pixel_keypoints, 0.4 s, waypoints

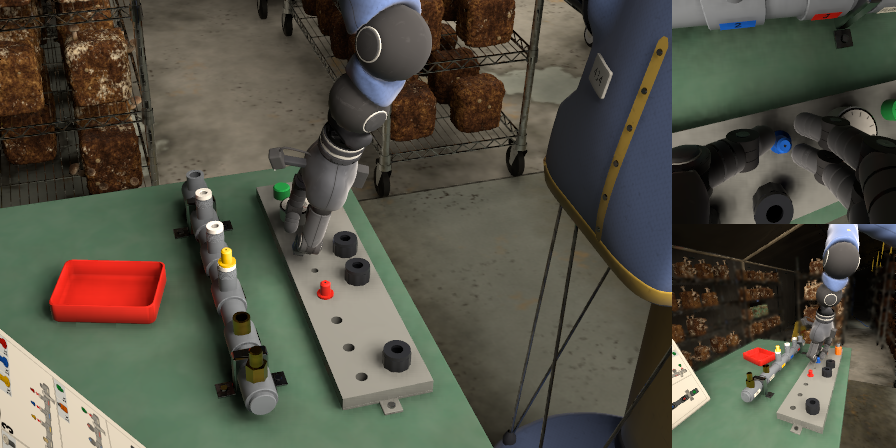R -48 13 1424, -29 62 72, 1 -76 66, 15, tips 0 -19 177, 15 18 178, -15 18 178. Camera 862, 1 -82 -58

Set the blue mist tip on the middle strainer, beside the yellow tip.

R489431500465524502466503498t500504500i500496500m500495500
